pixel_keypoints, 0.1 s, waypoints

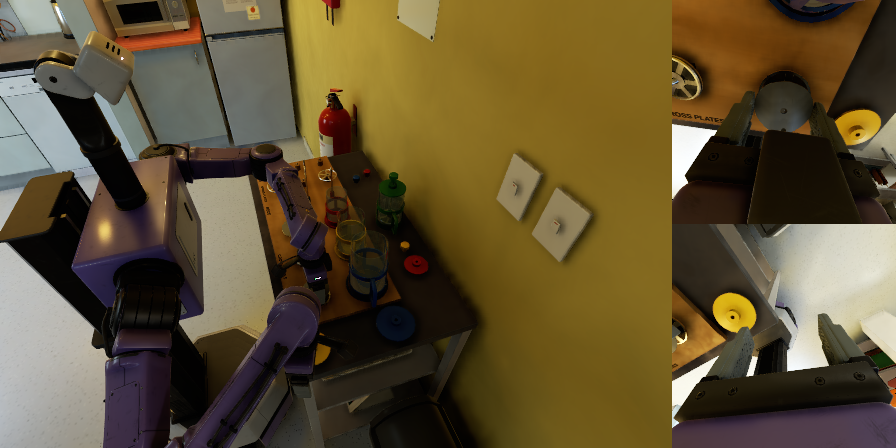R -60 295 702, 3 71 70, -6 70 -71, 81. L -54 173 931, 3 71 70, 30 66 -69, 71. Base. Camera 818, -3 -71 -70

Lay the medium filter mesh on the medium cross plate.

R464672501 L477556510483617512476580506 B500500499
